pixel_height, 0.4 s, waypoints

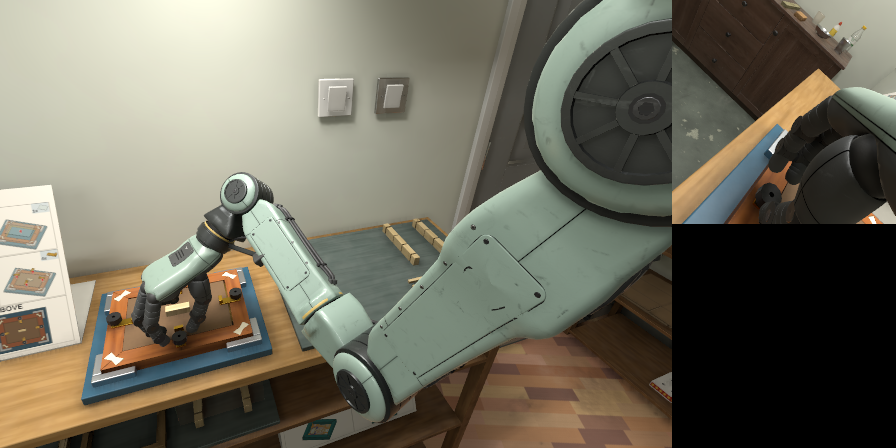R -252 507 457, -12 99 -7, -82 -14 -55, 29, tips 20 32 149, 31 80 150, 8 80 150, -13 49 79. Base. Camera 588, 3 52 85, 100 -5 0

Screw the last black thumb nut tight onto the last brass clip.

R177330076499464499500t500499500i500501500m500500500r500500499 B500500500
